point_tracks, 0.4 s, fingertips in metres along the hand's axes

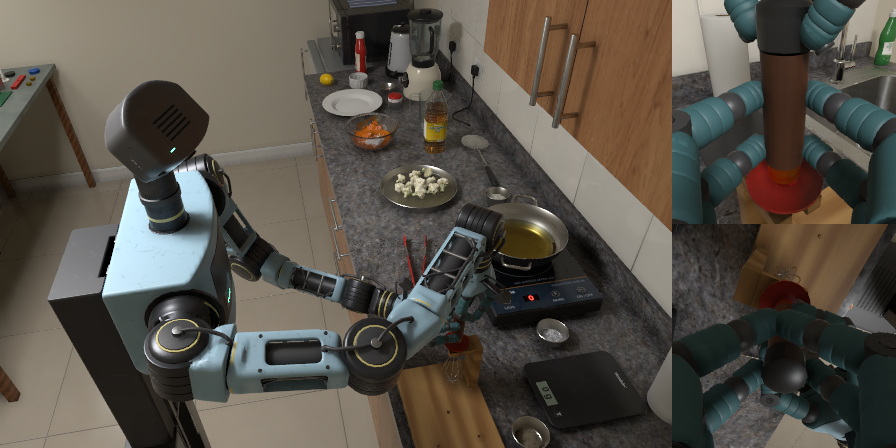R 259 175 1052, 6 78 63, -85 36 -38, 0, tips 19 -8 126, 19 2 124, -19 18 130, -19 -18 130. L 249 211 1102, 90 23 -37, -43 58 -69, 17, tips 19 16 130, 19 -16 130, -19 -16 130, -19 17 130. Base. Camera 1082, -6 -78 -62
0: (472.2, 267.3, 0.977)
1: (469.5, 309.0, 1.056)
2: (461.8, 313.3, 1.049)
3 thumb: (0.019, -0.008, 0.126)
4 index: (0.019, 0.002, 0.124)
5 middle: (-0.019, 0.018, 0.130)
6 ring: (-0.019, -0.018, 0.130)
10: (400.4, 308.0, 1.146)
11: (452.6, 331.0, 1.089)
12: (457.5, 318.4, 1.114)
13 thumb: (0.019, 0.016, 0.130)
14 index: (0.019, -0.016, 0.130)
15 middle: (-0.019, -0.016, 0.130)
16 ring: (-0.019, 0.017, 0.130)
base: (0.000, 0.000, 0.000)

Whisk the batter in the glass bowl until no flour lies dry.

0: (468.3, 267.9, 0.976)
1: (468.3, 310.9, 1.052)
2: (456.9, 312.8, 1.050)
3 thumb: (0.019, -0.015, 0.129)
4 index: (0.019, 0.010, 0.127)
5 middle: (-0.019, 0.008, 0.126)
6 ring: (-0.019, -0.009, 0.127)
10: (400.3, 308.0, 1.147)
11: (453.6, 328.3, 1.095)
12: (456.4, 320.9, 1.110)
13 thumb: (0.019, -0.004, 0.121)
14 index: (0.018, 0.016, 0.111)
15 middle: (-0.020, 0.018, 0.109)
16 ring: (-0.018, -0.017, 0.109)
